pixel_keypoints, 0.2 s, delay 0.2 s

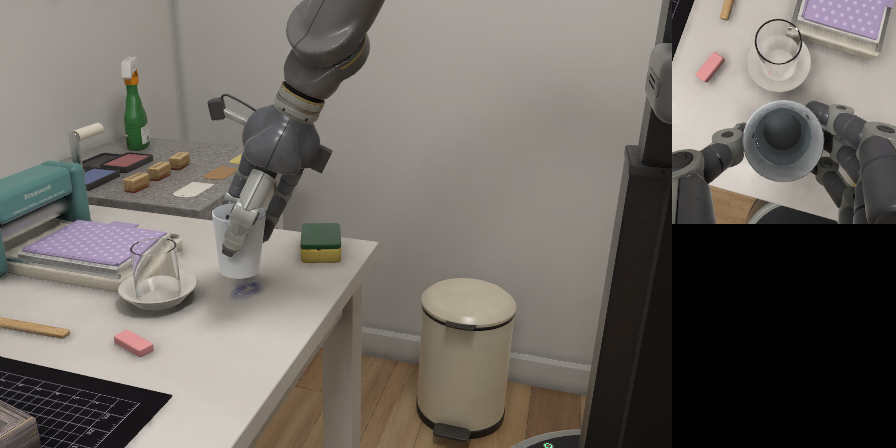R -128 3 901, -43 82 38, 10 -38 92, 61, tips 0 -44 176, 30 30 178, 0 40 178, -30 28 178. Camera 448, 0 -93 -37

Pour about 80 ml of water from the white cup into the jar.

R400342479350462498369435481t500514498i500492498m500492499r500492498
